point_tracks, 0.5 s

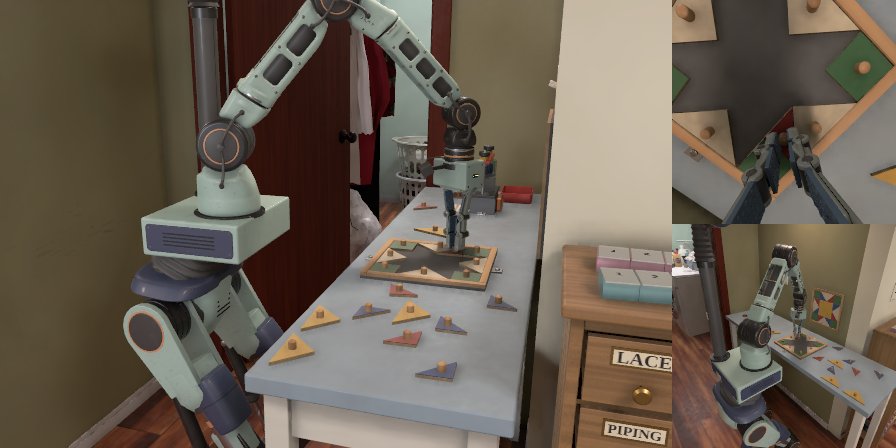R 265 36 1457, 1 96 26, -62 -20 76, 11. Base. Camera 461, 0 -96 -27
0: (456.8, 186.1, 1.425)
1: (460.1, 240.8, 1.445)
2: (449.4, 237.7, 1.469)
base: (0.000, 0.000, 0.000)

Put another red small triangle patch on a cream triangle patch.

0: (457.1, 186.0, 1.425)
1: (462.9, 241.6, 1.439)
2: (446.7, 236.8, 1.475)
